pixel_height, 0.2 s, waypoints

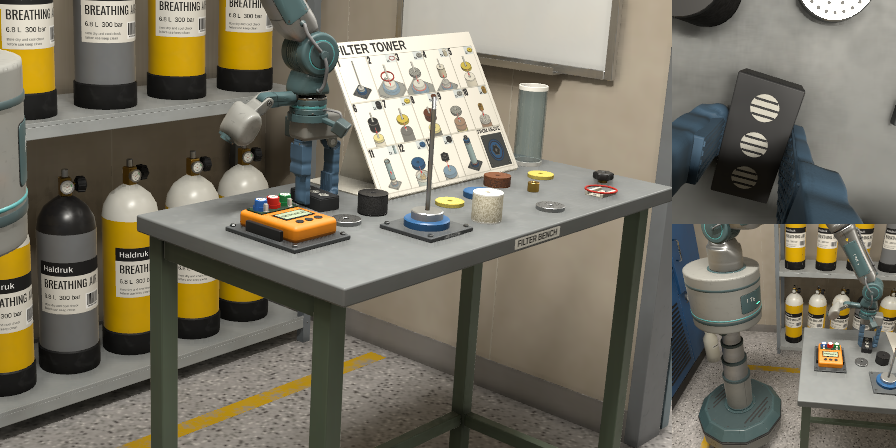R -35 490 1879, 0 100 0, -79 -1 -62, 41. Base. Camera 511, 1 28 96, 100 -4 0

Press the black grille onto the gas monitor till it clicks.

R304188032500500500489 B500500500
